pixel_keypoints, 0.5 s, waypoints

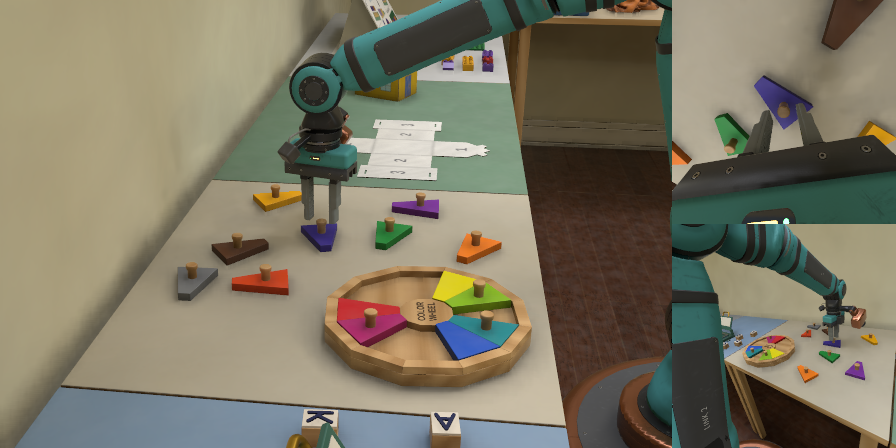R -24 -17 1480, 0 91 41, -93 -15 34, 34. Camera 632, 0 -91 -41

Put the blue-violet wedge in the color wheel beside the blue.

R484398505490500509479497501
